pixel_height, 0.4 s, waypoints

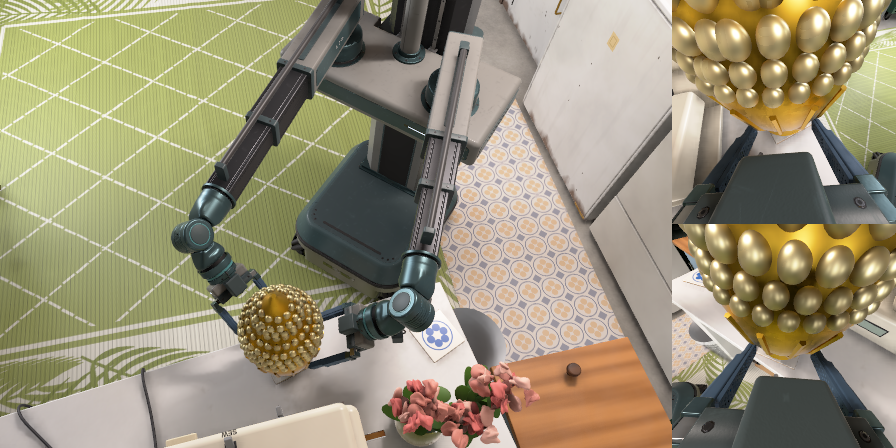R -132 1082 389, 55 66 -52, -68 -1 -74, 80. L -27 1082 352, -75 65 -5, -6 0 100, 80. Camera 1170, 1 86 51, 100 -2 0

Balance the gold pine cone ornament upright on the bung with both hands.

R268325088501498498500 L309340088500501503500
